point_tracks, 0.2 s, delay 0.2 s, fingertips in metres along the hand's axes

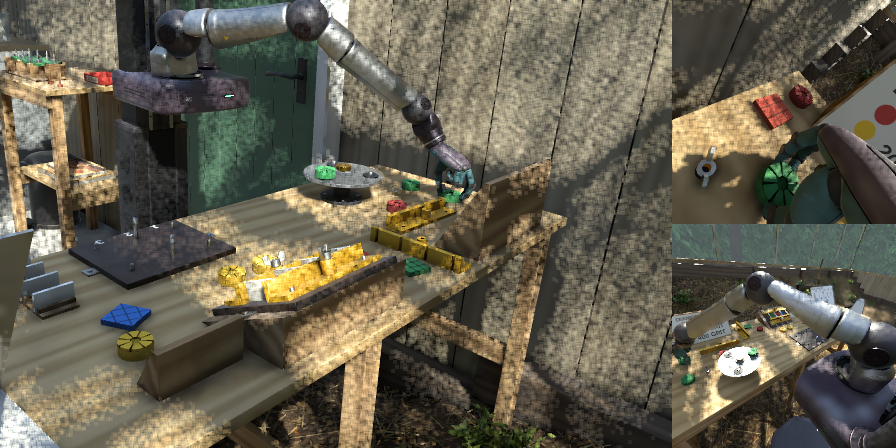R 301 -81 1601, -7 93 36, 93 19 -33, 41, tips 15 19 124, 25 74 125, 5 75 125, -10 40 60, -21 40 54. Base. Camera 501, 7 -93 -36
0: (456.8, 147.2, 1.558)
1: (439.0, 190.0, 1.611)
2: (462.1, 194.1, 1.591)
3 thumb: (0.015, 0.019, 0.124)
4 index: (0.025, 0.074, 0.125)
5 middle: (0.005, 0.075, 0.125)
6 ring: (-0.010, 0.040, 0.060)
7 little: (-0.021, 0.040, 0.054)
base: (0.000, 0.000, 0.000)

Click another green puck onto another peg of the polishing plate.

0: (448.2, 119.2, 1.526)
1: (433.1, 164.2, 1.577)
2: (450.8, 167.3, 1.560)
3 thumb: (0.019, 0.061, 0.108)
4 index: (0.022, 0.052, 0.119)
5 middle: (0.005, 0.054, 0.117)
6 ring: (-0.010, 0.040, 0.058)
7 little: (-0.021, 0.040, 0.053)
